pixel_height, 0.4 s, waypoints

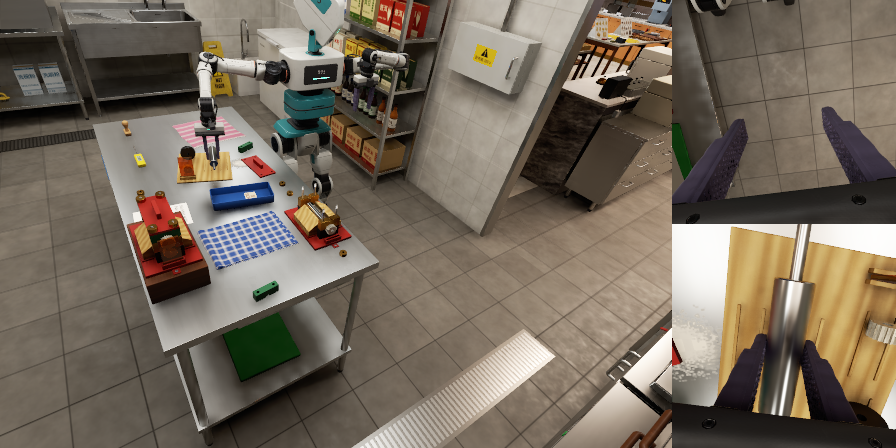R -504 933 1579, 0 100 1, -95 0 -30, 37. L 212 739 1882, 0 100 0, 84 0 54, 80. Base. Camera 1005, 6 63 77, 99 -10 0

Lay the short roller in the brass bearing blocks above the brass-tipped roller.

R233148149499491499463 L361106266500500500500
